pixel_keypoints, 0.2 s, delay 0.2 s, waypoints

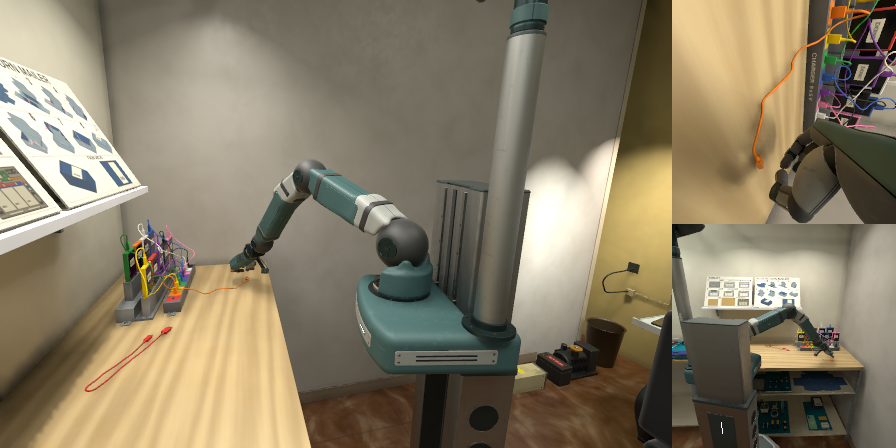R -365 186 1327, 2 44 90, -99 14 -5, 0, tips 18 37 106, 19 57 108, 6 44 74. Base. Camera 501, 3 -98 -20

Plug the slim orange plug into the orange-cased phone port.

R400557503413572502405574502t500500500i500500500m500500501 B500500499
